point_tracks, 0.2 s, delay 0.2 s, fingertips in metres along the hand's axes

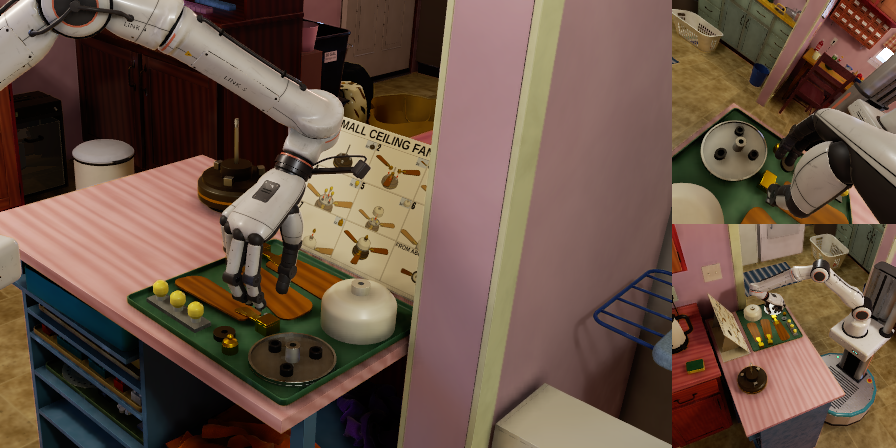R -111 109 1367, -2 92 39, -66 28 -70, 42, tips 21 35 177, 34 98 178, 9 98 178, -14 57 94, -30 56 84. Base. Camera 765, 6 -90 -42
0: (267.0, 221.7, 1.321)
1: (280.8, 282.8, 1.389)
2: (254.2, 295.3, 1.346)
3 thumb: (0.021, 0.035, 0.177)
4 index: (0.034, 0.098, 0.178)
5 middle: (0.009, 0.098, 0.178)
6 ring: (-0.014, 0.057, 0.094)
7 little: (-0.030, 0.056, 0.084)
base: (0.000, 0.000, 0.000)

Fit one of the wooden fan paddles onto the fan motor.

0: (267.0, 224.0, 1.321)
1: (281.3, 284.9, 1.389)
2: (253.8, 297.2, 1.347)
